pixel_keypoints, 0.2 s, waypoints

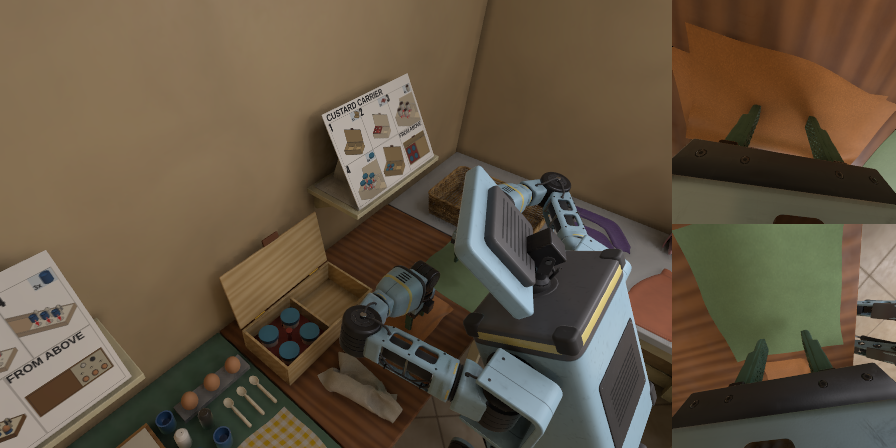R 438 131 1444, 0 77 64, 75 43 -51, 47. L 257 309 1376, -1 76 65, 66 -48 57, 63. Base. Camera 1141, 0 -76 -65

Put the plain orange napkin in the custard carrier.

R634518499618549500635563500 L582605502583631500571652504 B500500500
